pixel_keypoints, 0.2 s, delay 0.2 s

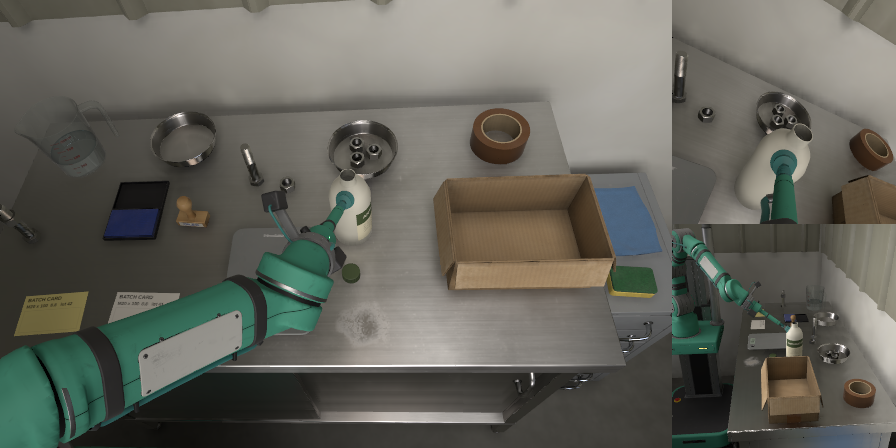R 17 -43 835, 23 -39 89, 77 -49 -42, 40. Camera 829, -8 -53 -85

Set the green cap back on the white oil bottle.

R486506449491490460516456463
